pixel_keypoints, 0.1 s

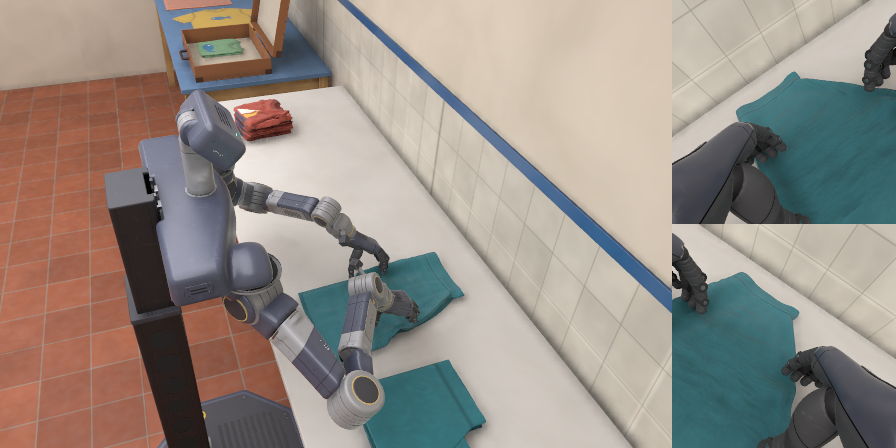R 149 253 1581, -9 68 73, 90 -25 34, 80, tips 14 -1 124, 21 95 126, 3 95 125, -13 95 121, -27 96 106. L 93 143 1720, 3 88 47, -98 12 -17, 81, tips 15 1 124, 21 -95 125, 4 -95 125, -13 -95 122, -27 -94 107. Base. Camera 1226, 1 -79 -62

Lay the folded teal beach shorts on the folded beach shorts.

R560604506535653505570634506t500500500i500500500m500500500r500500500l500499500 L530524506512580505548572507t500500500i500500500m501500500r500500500l500498499 B500500500
